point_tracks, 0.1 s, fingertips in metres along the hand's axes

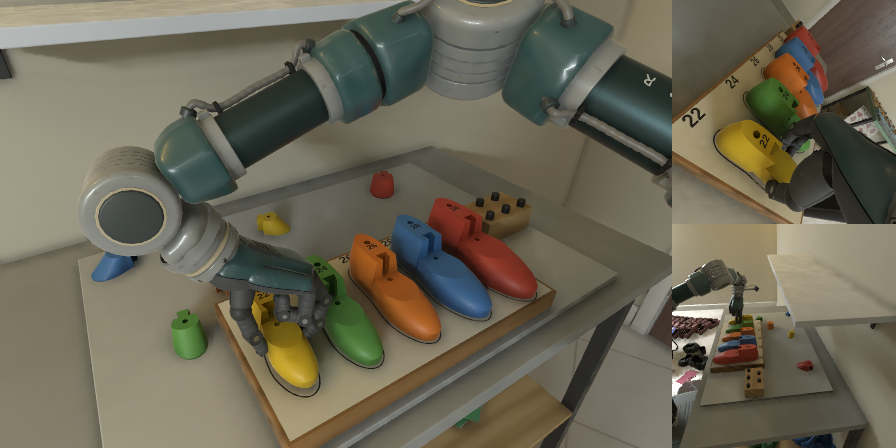R -58 123 458, 11 91 40, 85 -29 44, 35, tips 16 20 124, 25 70 125, 7 71 125, -10 43 56, -22 42 51. Base. Camera 1226, -1 -84 -54
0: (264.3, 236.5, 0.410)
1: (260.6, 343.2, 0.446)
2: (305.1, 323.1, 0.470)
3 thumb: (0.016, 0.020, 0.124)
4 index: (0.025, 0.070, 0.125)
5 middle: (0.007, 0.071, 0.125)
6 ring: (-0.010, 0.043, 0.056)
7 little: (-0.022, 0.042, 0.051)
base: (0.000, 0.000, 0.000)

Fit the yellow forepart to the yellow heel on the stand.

0: (265.0, 241.5, 0.414)
1: (267.2, 344.3, 0.453)
2: (299.6, 329.6, 0.470)
3 thumb: (0.019, 0.053, 0.114)
4 index: (0.022, 0.053, 0.120)
5 middle: (0.006, 0.055, 0.119)
7 little: (-0.021, 0.041, 0.051)
